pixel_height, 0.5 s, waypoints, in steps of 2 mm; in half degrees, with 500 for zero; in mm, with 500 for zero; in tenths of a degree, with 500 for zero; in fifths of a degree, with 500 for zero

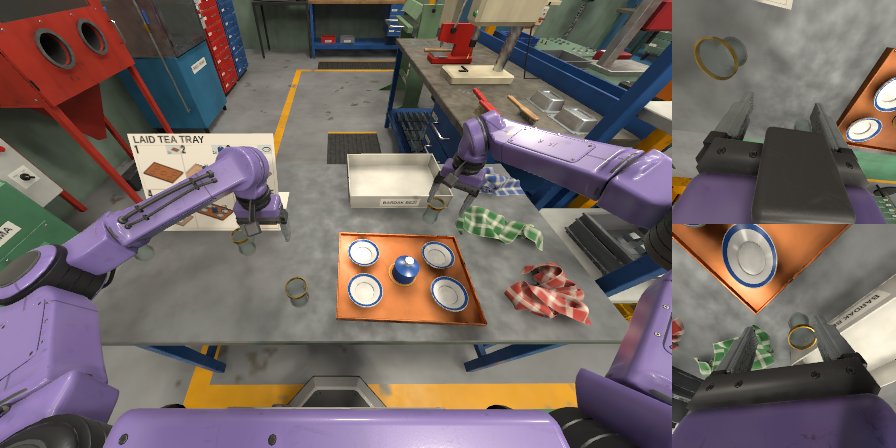R 318 454 459, 0 100 0, -83 0 55, 80. L -173 465 352, 1 100 0, 100 -1 0, 83. Base. Head 0 50. Camera 1392, 0 77 64, 100 0 0

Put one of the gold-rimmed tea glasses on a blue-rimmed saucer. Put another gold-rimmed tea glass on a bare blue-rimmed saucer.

R440195459500501500500 L236226459500500501500 B500500500
